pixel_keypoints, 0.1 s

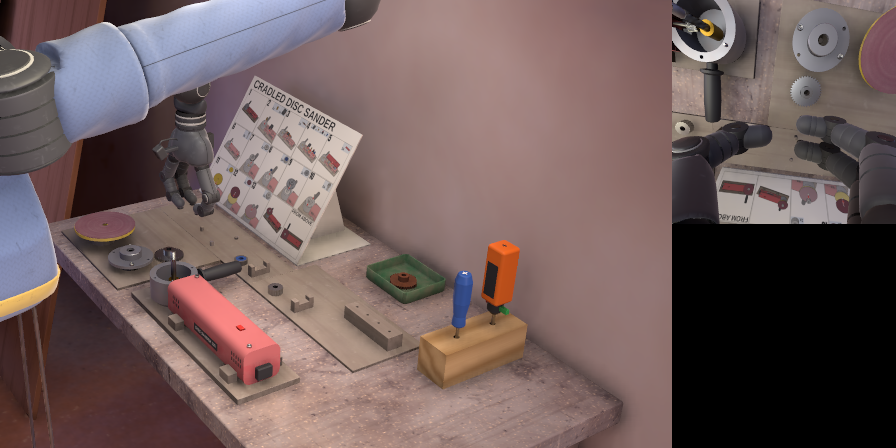R -289 -31 2064, -5 90 44, -65 -36 67, 24, tips 0 -24 159, 15 22 160, -15 23 160. Base. Camera 1026, 5 -89 -45

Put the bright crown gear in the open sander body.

R337416510343501511333491509t500500500i500501500m500500500 B500500500
